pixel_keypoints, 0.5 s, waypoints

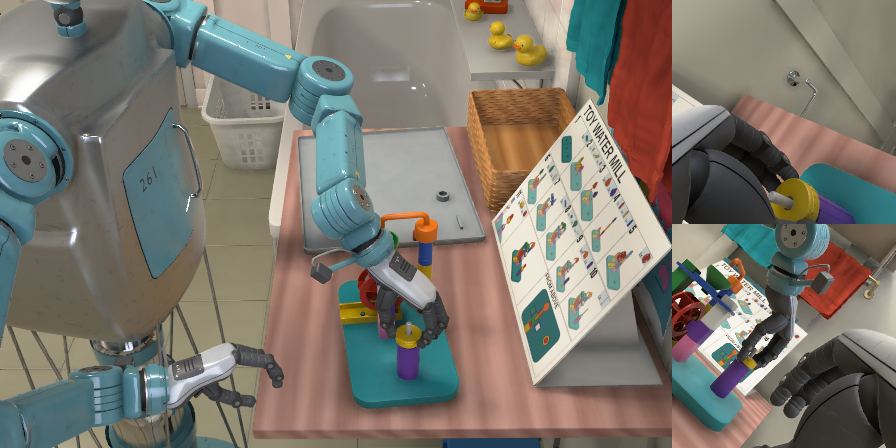R -107 229 1104, 67 47 58, 69 -69 -24, 36, tips 15 21 125, 21 72 125, 5 73 126. L 108 164 1171, 4 80 59, -93 -19 31, 31, tips 16 -23 124, 21 -69 125, 4 -69 125. Base. Camera 930, -4 -81 -59

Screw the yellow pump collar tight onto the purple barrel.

R357695500411759499436724500t500500500i500501500m500500500 L571569503566650508575673498t501485496i499510497m501506498 B500500500
